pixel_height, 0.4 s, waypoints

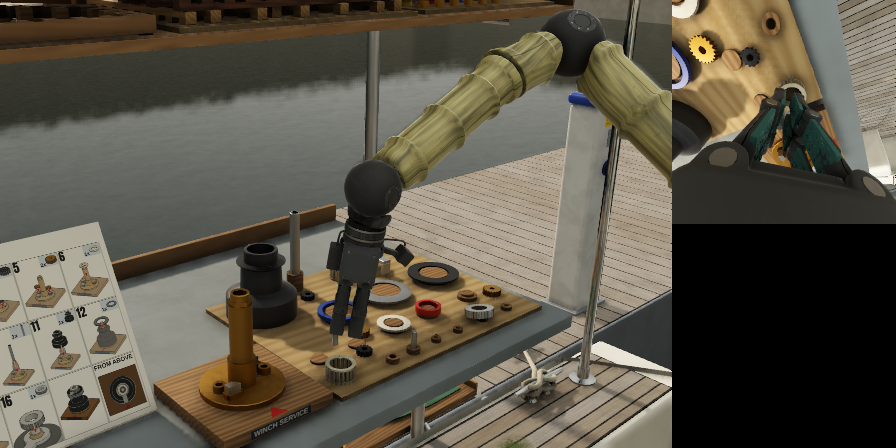R 26 583 1132, -15 99 1, -6 0 -100, 9. Camera 684, 0 34 94, 100 -1 0

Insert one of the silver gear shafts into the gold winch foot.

R289323113499461501497
